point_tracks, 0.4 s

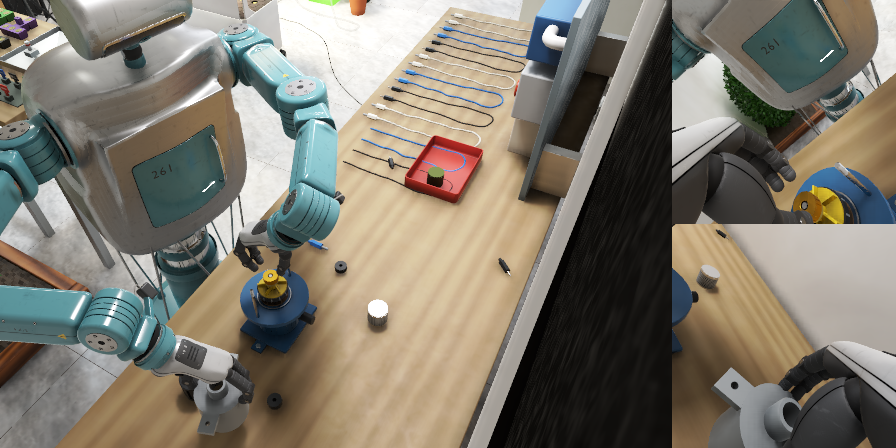R -188 260 850, 3 68 74, 99 10 -13, 71, tips 15 4 125, 21 90 126, 4 90 125. L -121 74 955, 3 68 73, 90 30 -31, 32, tips 15 -23 124, 21 -70 125, 4 -71 125. Camera 920, -3 -68 -73
0: (200.9, 348.4, 0.762)
1: (190.1, 382.3, 0.856)
2: (244.7, 390.3, 0.844)
3: (0.015, 0.004, 0.125)
4: (0.021, 0.090, 0.126)
5: (0.004, 0.090, 0.125)
10: (258.9, 218.4, 0.867)
11: (280.3, 268.9, 0.947)
12: (255.3, 259.7, 0.963)
13: (0.015, -0.023, 0.124)
14: (0.021, -0.070, 0.125)
15: (0.004, -0.071, 0.125)

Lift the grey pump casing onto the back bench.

0: (197.9, 389.2, 0.784)
1: (191.6, 420.4, 0.875)
2: (237.1, 424.2, 0.868)
3: (0.016, 0.021, 0.125)
4: (0.021, 0.080, 0.126)
5: (0.004, 0.082, 0.124)
10: (259.0, 218.5, 0.867)
11: (280.6, 269.1, 0.947)
12: (255.6, 260.0, 0.963)
15: (0.004, -0.070, 0.125)
